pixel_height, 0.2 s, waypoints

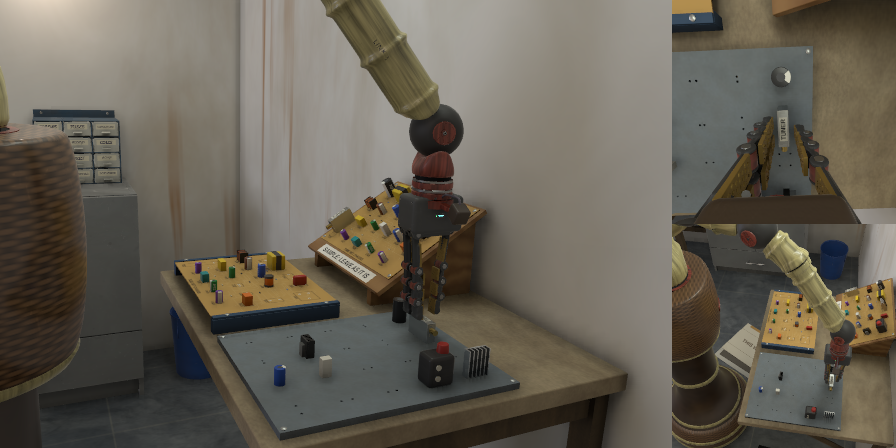R 157 352 958, 0 100 0, 91 0 42, 27. Camera 412, 1 23 97, 100 -4 0

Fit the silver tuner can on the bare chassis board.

R422309046500500500500
